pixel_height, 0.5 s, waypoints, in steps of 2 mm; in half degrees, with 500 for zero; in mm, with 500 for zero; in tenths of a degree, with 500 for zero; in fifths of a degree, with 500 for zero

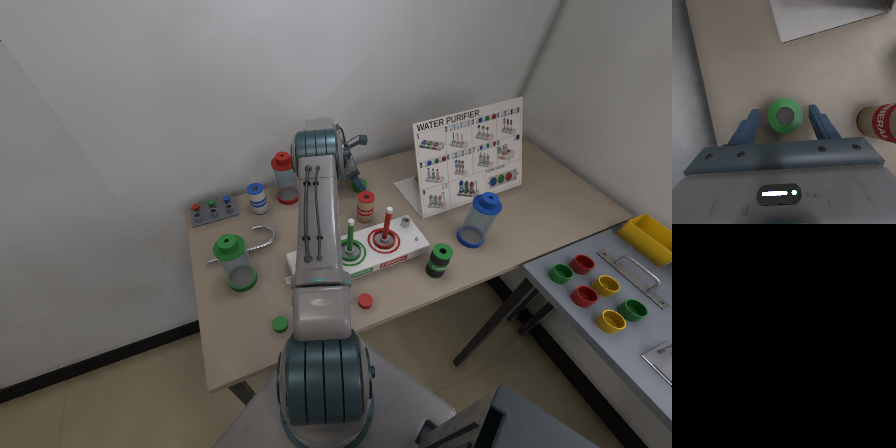R 81 721 832, 49 86 10, 21 0 -98, 70. Base. Head -52 49. Camera 1610, 0 75 66, 100 0 0

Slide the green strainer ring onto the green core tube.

R358181439500500500477 B500500500 E505499
